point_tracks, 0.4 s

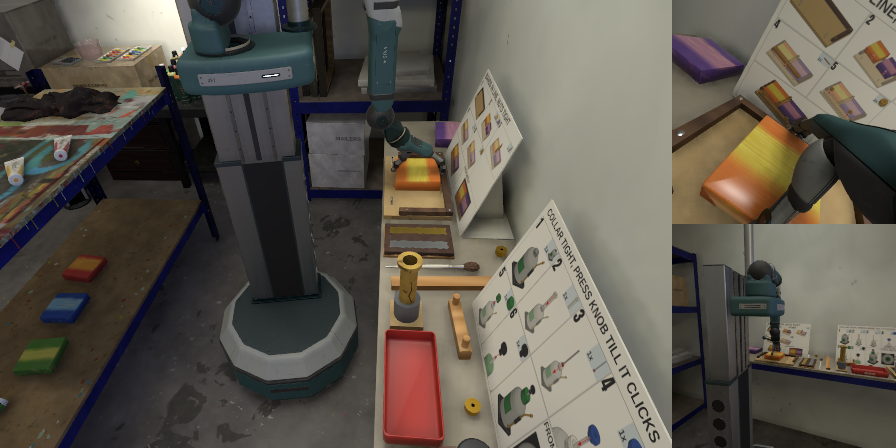R 248 -163 1259, 8 66 75, 99 2 -12, 96, tips 16 -25 116, 21 116 118, 4 116 120. Base. Camera 735, -6 -77 -64
0: (419.4, 137.7, 1.169)
1: (397.3, 169.5, 1.266)
2: (435.9, 169.8, 1.252)
3: (0.016, -0.025, 0.116)
4: (0.021, 0.116, 0.118)
5: (0.004, 0.116, 0.120)
base: (0.000, 0.000, 0.000)

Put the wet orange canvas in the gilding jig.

0: (419.2, 133.4, 1.192)
1: (397.6, 163.6, 1.294)
2: (435.5, 163.7, 1.279)
3: (0.015, -0.023, 0.116)
4: (0.021, 0.108, 0.122)
5: (0.004, 0.109, 0.121)
